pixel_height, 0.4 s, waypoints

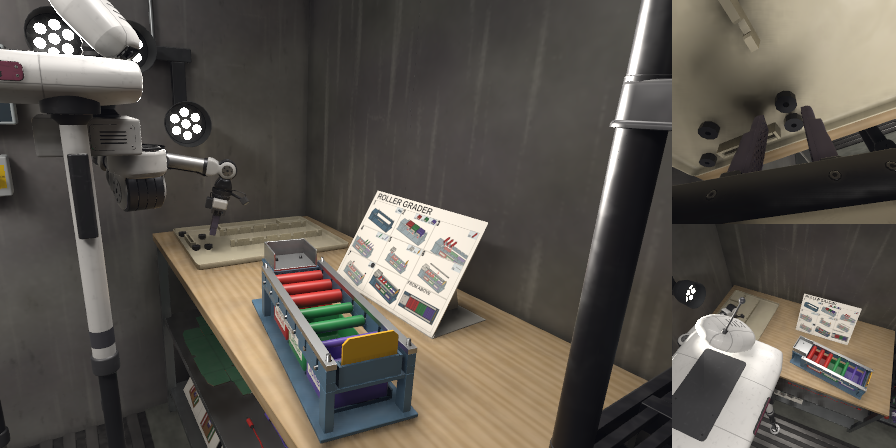R -422 441 1466, -24 97 -6, 27 1 -96, 37. Base. Camera 516, 1 27 96, 100 -4 0

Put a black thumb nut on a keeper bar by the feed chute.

R208244020499501499500 B500500500
